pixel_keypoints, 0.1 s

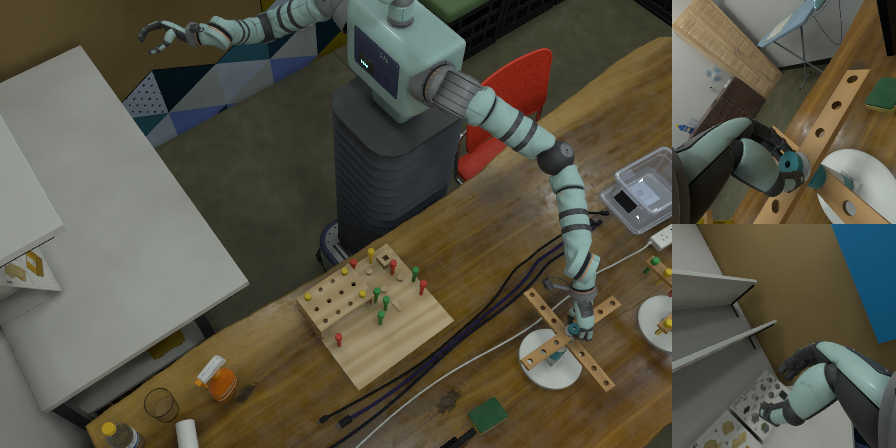R -515 -491 1718, -80 60 -6, -59 -76 28, 42, tips 13 12 104, 18 67 105, 3 67 105. L 615 270 1627, 3 48 88, -30 -83 47, 24, tips 14 -22 104, 18 -58 105, 3 -58 105. Base. Camera 1809, -3 -50 -87

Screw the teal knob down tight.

R347193500319244499305218501i500500500m500500500 L751628500736645498736661502t499488497i500508498m500504499 B500500500
